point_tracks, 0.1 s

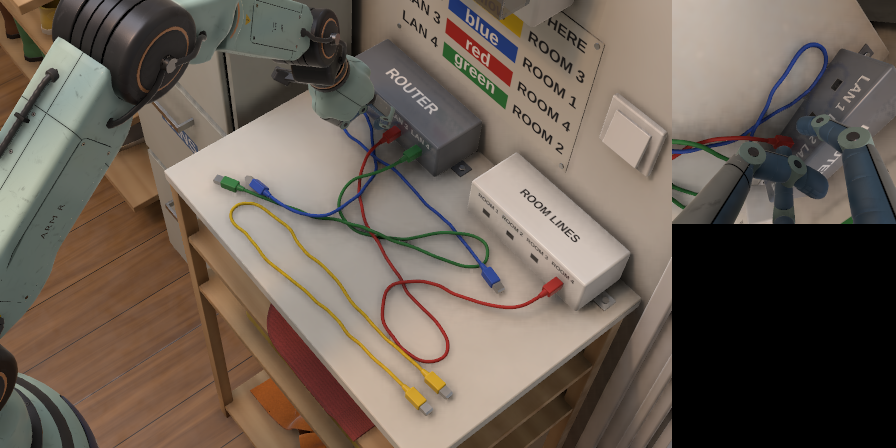R 40 -154 1444, 32 32 89, 71 -70 -1, 33, tips 0 28 103, 19 12 147, -20 11 147. Base. Camera 1149, 0 -58 -82
0: (336.0, 82.3, 1.337)
1: (349.7, 131.2, 1.444)
2: (375.2, 105.9, 1.444)
3: (0.000, 0.028, 0.103)
4: (0.019, 0.012, 0.147)
5: (-0.020, 0.011, 0.147)
base: (0.000, 0.000, 0.000)

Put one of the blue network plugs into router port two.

0: (325.6, 95.0, 1.323)
1: (337.6, 141.5, 1.432)
2: (358.3, 112.3, 1.436)
